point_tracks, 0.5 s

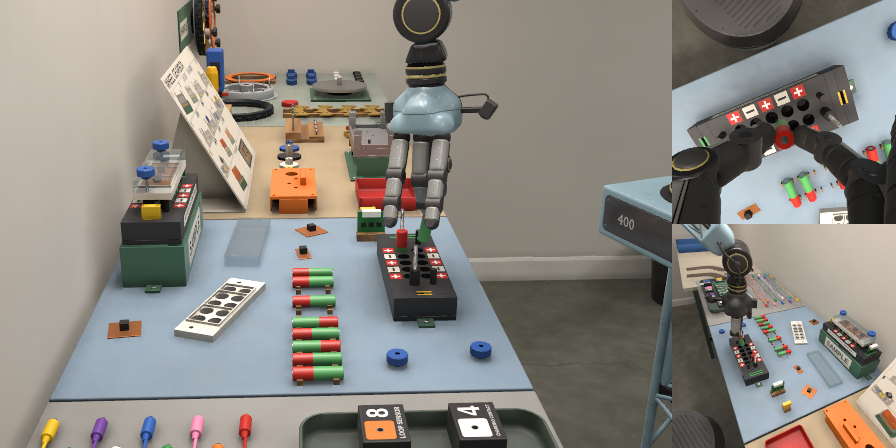R 146 -35 1272, 7 96 26, -38 27 -89, 14, tips 0 -19 176, 30 107 171, 0 18 178, -30 109 170. Camera 558, 0 -94 -35
0: (427.2, 121.2, 1.242)
1: (433.7, 197.1, 1.287)
2: (427.6, 202.4, 1.257)
3: (0.000, -0.019, 0.176)
4: (0.030, 0.107, 0.171)
5: (0.000, 0.018, 0.178)
6: (-0.030, 0.109, 0.170)

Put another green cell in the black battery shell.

0: (406.0, 126.7, 1.327)
1: (421.9, 199.3, 1.352)
2: (415.0, 201.9, 1.336)
3: (0.000, -0.014, 0.174)
4: (0.030, 0.106, 0.171)
5: (0.000, 0.009, 0.175)
6: (-0.030, 0.104, 0.172)
